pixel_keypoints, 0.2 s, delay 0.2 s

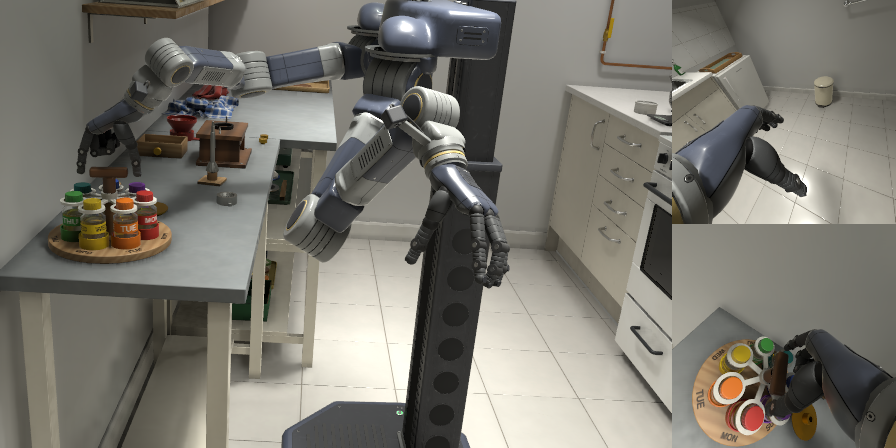R -433 -105 1380, -7 94 34, -100 -8 0, 62, tips 11 -6 123, 18 99 126, 6 43 68, -10 41 60, -22 40 54. L 146 54 953, -28 96 -3, -69 -18 70, 96, tips 15 12 123, 21 -106 124, 4 -106 125, -13 -107 122, -28 -104 102. Base. Camera 546, 7 -94 -34

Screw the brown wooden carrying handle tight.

R271317498294412498254408498t503502501i498499500m500501505r500500506l500500503 L634430500 B500500500
